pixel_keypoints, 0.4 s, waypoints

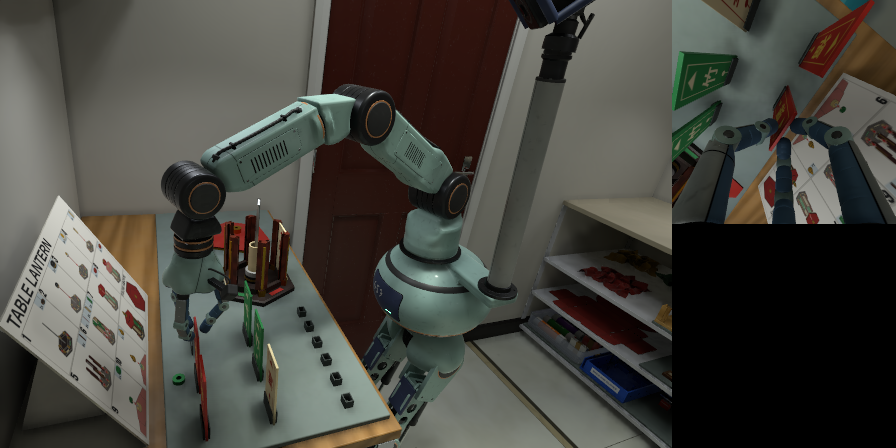R -245 177 727, -13 91 40, -92 4 -39, 17, tips 0 -16 147, 14 8 147, -14 8 147. Base. Camera 626, 13 -91 -40

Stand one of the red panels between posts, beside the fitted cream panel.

R358561500364650495352652505t500508500i491495500m508495500 B500500500
